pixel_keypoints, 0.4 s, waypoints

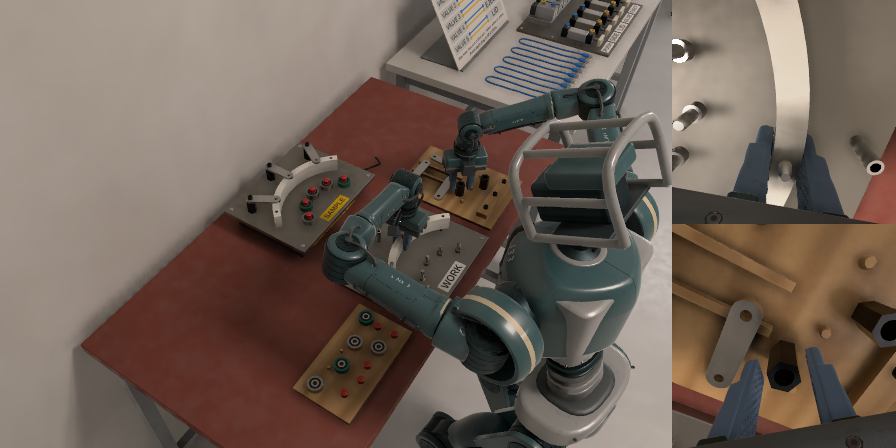R 348 -108 1722, 3 67 74, 99 -9 4, 36. L 168 49 1582, 3 67 74, -82 -41 40, 19. Base. Camera 1239, -3 -68 -74

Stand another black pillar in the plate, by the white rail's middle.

R628395502613445502632442502 L566486508560530505567535510 B500500500
